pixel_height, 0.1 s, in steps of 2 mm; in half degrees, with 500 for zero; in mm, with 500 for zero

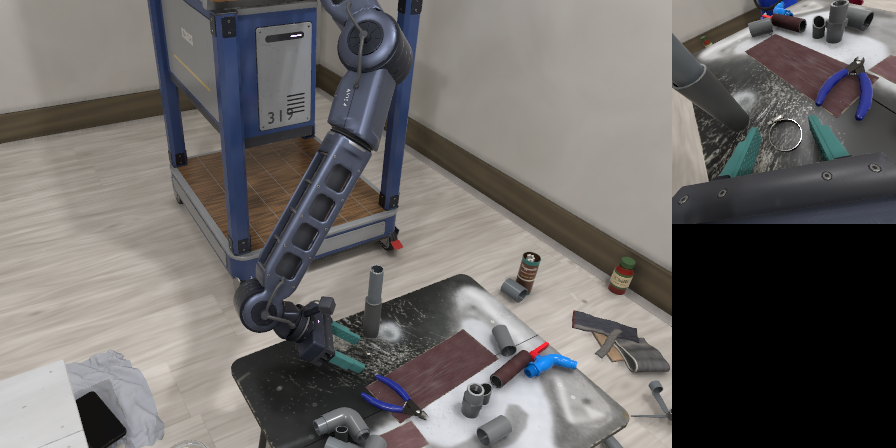R 70 840 777, 81 58 6, 8 0 -100, 63. Camera 1118, 2 57 82, 100 -4 0

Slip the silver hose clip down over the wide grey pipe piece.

R354351139500500500472
